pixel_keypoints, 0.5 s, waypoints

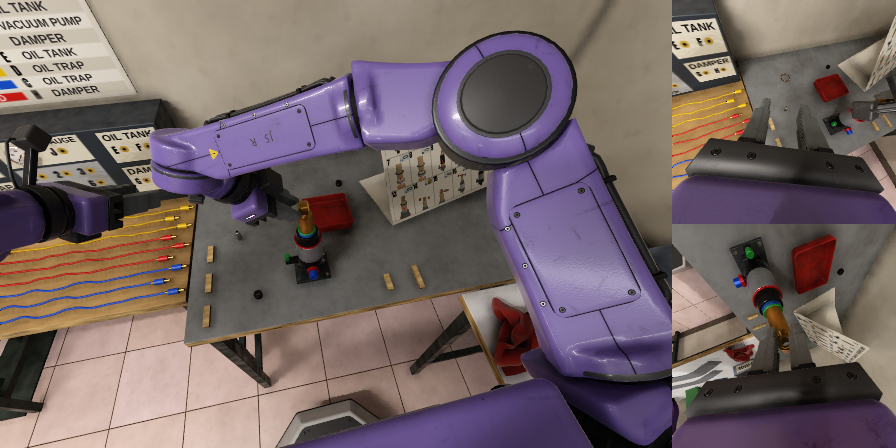R -83 -28 540, 48 24 84, -20 -91 37, 19. L -325 -46 488, 23 -23 94, 95 24 -18, 39. Base. Camera 651, 0 -60 -80

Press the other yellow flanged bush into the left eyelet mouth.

R404441497455496493451457503 L224478500 B500500500
